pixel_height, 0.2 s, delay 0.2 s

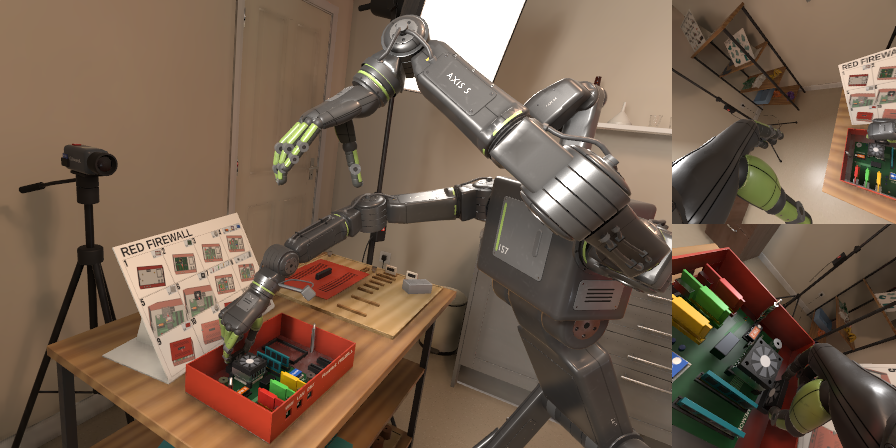R -160 522 805, -14 99 8, -52 0 -85, 23, tips 13 21 124, 14 74 125, 6 45 63, -10 43 56, -22 42 51. L -14 90 616, 0 100 0, 97 0 23, 96, tips 15 12 123, 21 -106 124, 4 -106 125, -13 -107 122, -28 -104 102. Base. Camera 568, 3 25 97, 99 -11 0

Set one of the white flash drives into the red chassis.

R237352045500500500508t501494500i501504500m500498509r500498508l501498507 L319176478 B500500500
